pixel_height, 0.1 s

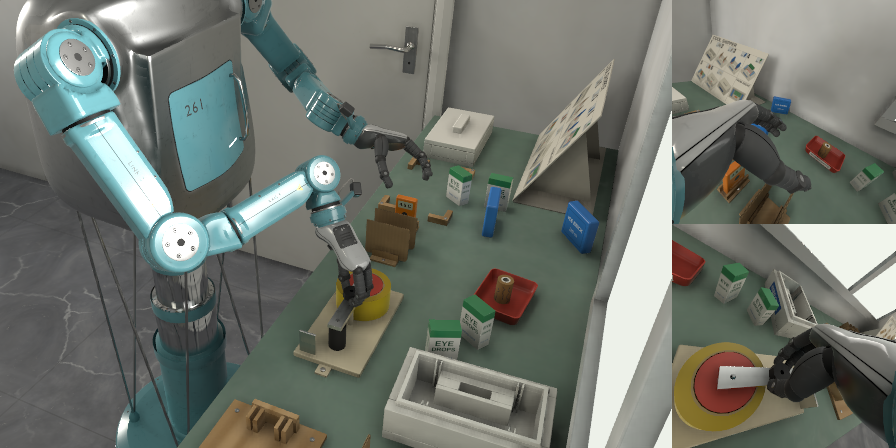R 42 757 909, 1 100 0, 50 0 -87, 22, tips 16 28 124, 25 64 125, 6 66 125. L 160 653 1157, 38 58 -72, -88 0 -47, 79, tips 15 0 125, 21 -94 126, 4 -94 126. Base. Camera 846, 1 56 83, 100 -2 0

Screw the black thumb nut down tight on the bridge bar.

R349291090499508501486t501519494i498490497m500492497 L406176193t500500500i500500500m500500500 B500500500
